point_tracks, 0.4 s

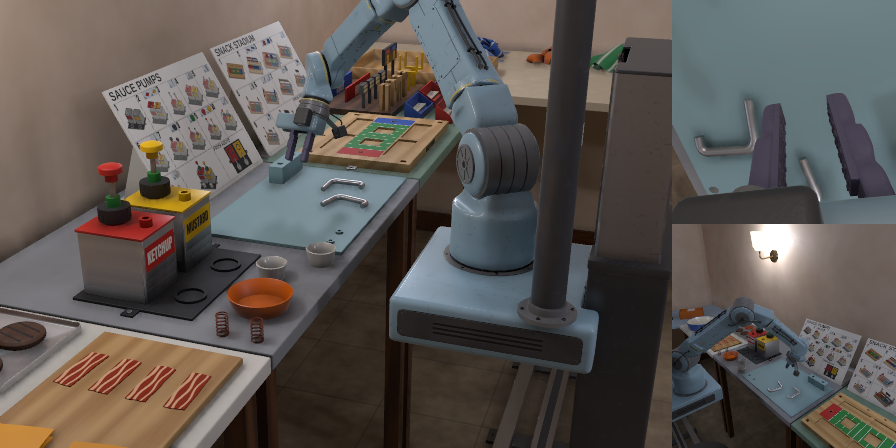R -71 -144 1907, -24 96 -12, -84 -14 52, 27. Base. Camera 688, -1 -93 -38
0: (314.9, 101.6, 1.921)
1: (310.6, 156.3, 1.894)
2: (292.4, 154.0, 1.919)
base: (0.000, 0.000, 0.000)

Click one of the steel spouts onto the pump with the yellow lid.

0: (338.4, 104.7, 2.021)
1: (336.9, 155.7, 1.987)
2: (317.2, 153.6, 2.003)
